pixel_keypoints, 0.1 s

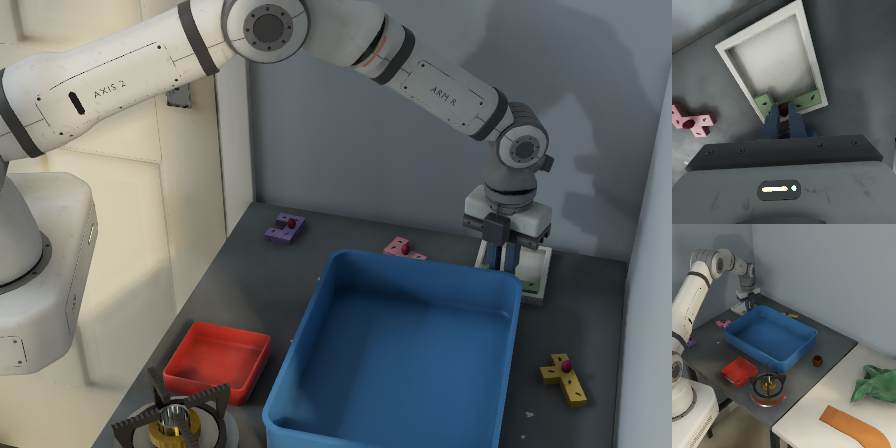R 236 69 1417, 1 83 56, 83 31 -47, 12. Base. Camera 1672, 0 -82 -57

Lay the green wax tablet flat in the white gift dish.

R671468500654568499671578501 B500500500
